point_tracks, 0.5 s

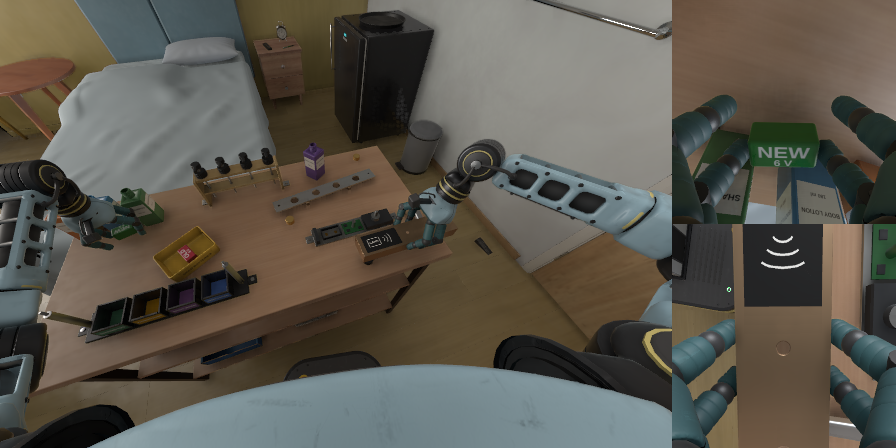R 184 23 557, -36 63 69, -32 -78 54, 52, tips 19 -34 130, 19 34 131, -19 33 131, -19 -34 131. L -568 25 597, -8 47 88, -81 48 -33, 61, tips 19 39 131, 19 -39 131, -19 -31 134, -19 31 134. Base. Camera 568, 0 -57 -82
0: (441.9, 198.3, 0.474)
1: (416.2, 244.2, 0.538)
2: (401.9, 221.1, 0.577)
3: (0.019, -0.034, 0.130)
4: (0.019, 0.034, 0.131)
5: (-0.019, 0.033, 0.131)
6: (-0.019, -0.034, 0.131)
10: (80.5, 208.8, 0.492)
11: (104.4, 240.2, 0.584)
12: (138.6, 225.2, 0.611)
13: (0.019, 0.039, 0.131)
14: (0.019, -0.039, 0.131)
15: (-0.019, -0.031, 0.134)
16: (-0.019, 0.031, 0.134)
base: (0.000, 0.000, 0.000)

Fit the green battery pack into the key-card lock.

0: (442.1, 198.3, 0.474)
1: (414.8, 241.7, 0.541)
2: (403.4, 223.3, 0.572)
3: (0.019, -0.013, 0.125)
4: (0.018, 0.001, 0.120)
5: (-0.020, 0.000, 0.120)
6: (-0.020, -0.001, 0.121)
10: (96.3, 202.9, 0.474)
11: (116.8, 228.0, 0.574)
12: (152.7, 223.8, 0.590)
15: (-0.019, -0.016, 0.132)
16: (-0.019, 0.016, 0.132)
